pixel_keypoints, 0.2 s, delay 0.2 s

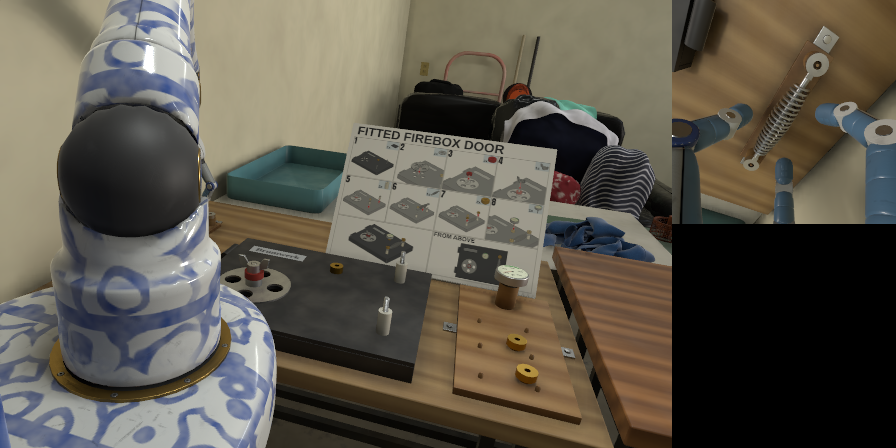R -308 -44 971, -8 93 35, -96 -17 22, 63, tips 0 -40 147, 34 20 147, -34 20 147. Camera 414, 9 -93 -35

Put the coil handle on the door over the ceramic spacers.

R341393511363484511324474511t500499500i500500500m500500500
